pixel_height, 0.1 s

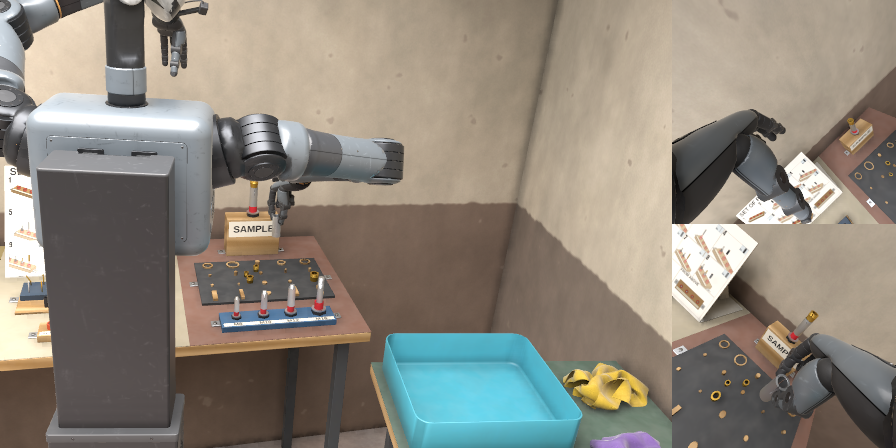R -98 691 1702, -6 100 -3, -46 -1 89, 8, tips 16 29 123, 25 63 125, 6 44 64, -13 41 57. L -367 300 1664, 0 100 0, 11 0 -99, 96, tips 17 13 122, 29 -106 123, 6 -107 125, -18 -107 121. Camera 875, 3 38 92, 100 -9 0

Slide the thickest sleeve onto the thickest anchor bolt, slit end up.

R287219194499500500492t502509498i499492497m500501499r500500500 L175066575500500500500
